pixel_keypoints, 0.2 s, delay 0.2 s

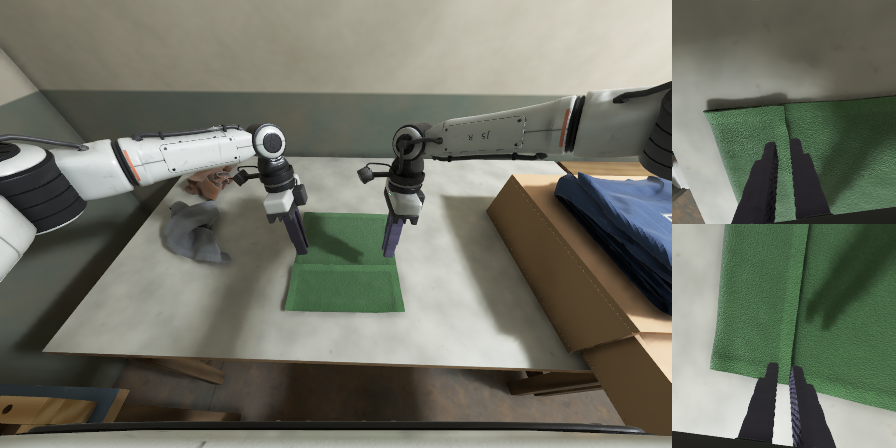R 129 62 555, -5 82 57, 3 -56 82, 14. L -84 56 559, 19 81 55, 5 -57 82, 14. Base. Head 0 49. Camera 1333, 0 -66 -75

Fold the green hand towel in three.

R557502466548559511547549486 L461498465471545486470555511 B500500500
